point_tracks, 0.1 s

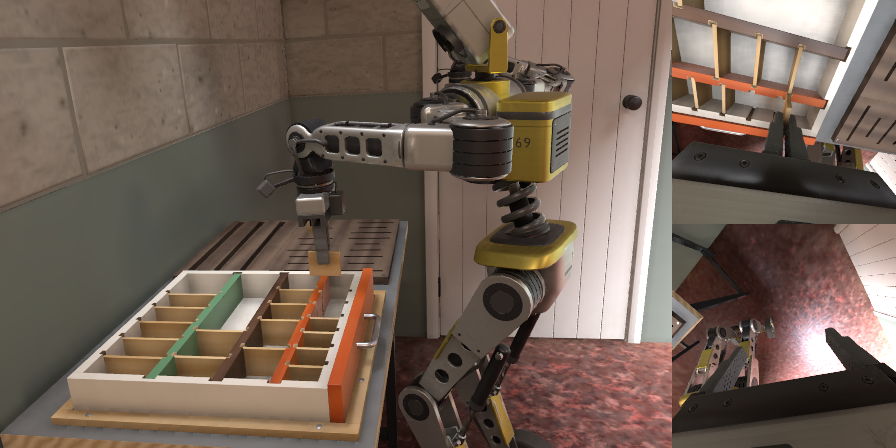R 369 -299 1705, 6 95 30, 58 -28 77, 110. L -21 56 1006, 11 95 30, 17 -31 93, 5. Base. Camera 455, -6 -95 -30
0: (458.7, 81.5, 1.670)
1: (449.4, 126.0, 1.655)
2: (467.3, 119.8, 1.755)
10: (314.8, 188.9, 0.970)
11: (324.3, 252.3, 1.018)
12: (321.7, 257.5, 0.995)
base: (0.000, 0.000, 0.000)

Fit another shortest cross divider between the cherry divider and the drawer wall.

10: (317.7, 196.8, 0.930)
11: (327.3, 263.1, 0.975)
12: (325.1, 267.6, 0.956)
